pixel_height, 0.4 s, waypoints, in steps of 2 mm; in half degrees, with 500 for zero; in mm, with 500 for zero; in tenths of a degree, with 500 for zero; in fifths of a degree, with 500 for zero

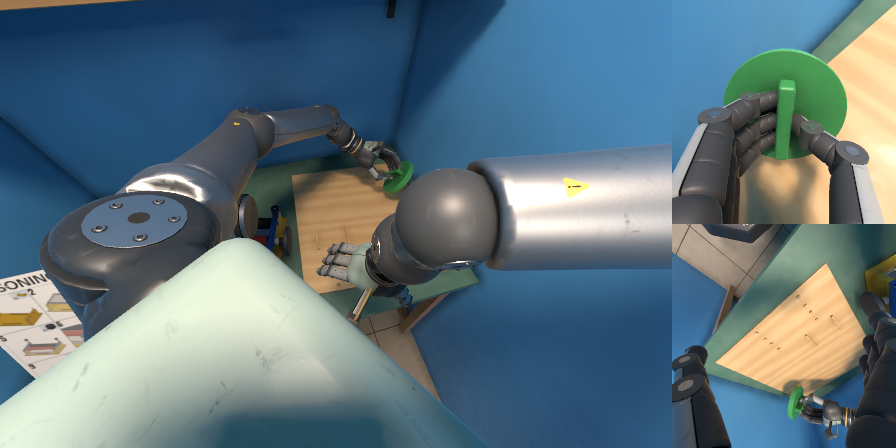R 55 448 183, -9 97 24, -89 -18 42, 126, tips 0 -85 139, 23 83 142, 0 83 141, -23 83 141. L 195 592 636, 81 55 -19, -45 39 -80, 7, tips 0 13 144, 23 -12 146, 0 -12 146, -23 -12 146. Base. Head 41 54. Camera 1519, 0 82 58, 100 0 0

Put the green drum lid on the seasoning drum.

R364280535t500500500i500500500m500500500r500500500 L395169476461488462493t500463474i500523489m500521490r500522489 B500500500
